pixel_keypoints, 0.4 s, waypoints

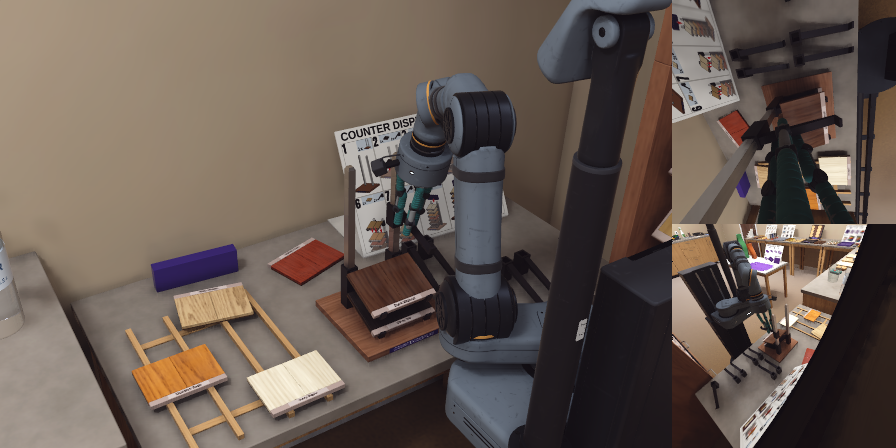R 142 -3 1546, -12 70 70, 86 43 -28, 22. Base. Camera 1037, 0 -85 -53

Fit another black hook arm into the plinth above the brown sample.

R579468520561526518575536520 B500500500
